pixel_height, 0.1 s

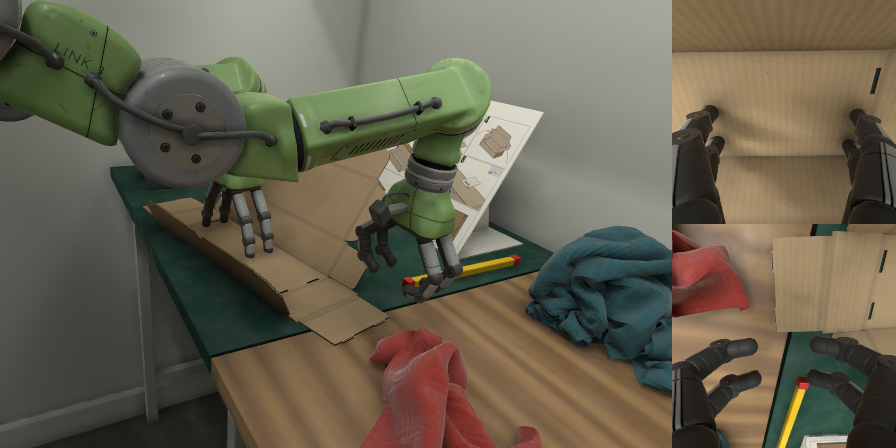R 114 316 585, -10 99 9, -69 -13 71, 46, tips 18 -31 130, 18 31 130, -18 30 130, -18 -31 130. L -146 357 792, 0 100 0, -67 0 75, 126, tips 18 75 147, 18 -74 146, -18 -74 146, -18 74 146. Base. Camera 371, 4 38 93, 100 -9 0

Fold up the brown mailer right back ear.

R415280038506500503499t500500500i500500500m500500500r500500500 L233238001499501501493t499490504i500512504m500509503r500495501 B500500500
